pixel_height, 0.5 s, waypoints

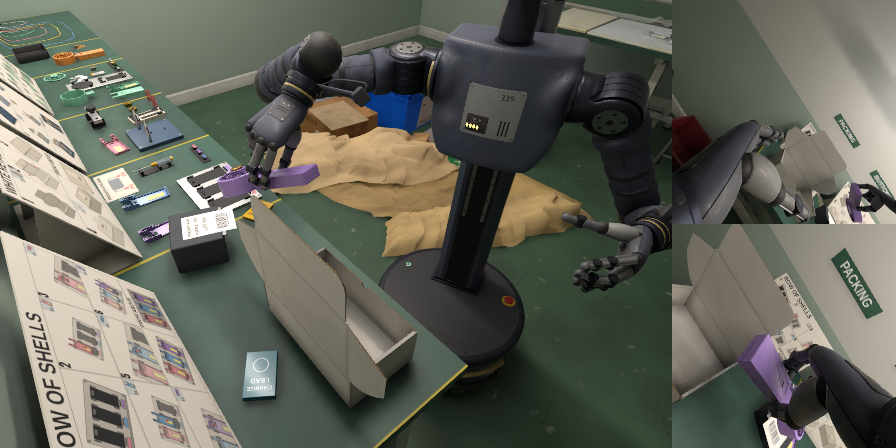R -121 418 612, -26 97 0, -51 -14 -85, 39, tips 15 22 124, 23 76 125, 7 76 125, -10 43 56, -22 42 51. L 385 466 479, -98 -9 16, 17 -4 99, 96, tips 15 12 123, 21 -106 124, 4 -106 125, -13 -107 122, -28 -104 102. Base. Camera 670, -1 66 75, 100 2 0

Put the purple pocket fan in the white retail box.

R309207223469505474485t502532489i499482496m499484495r500500500l501499501 L577241204
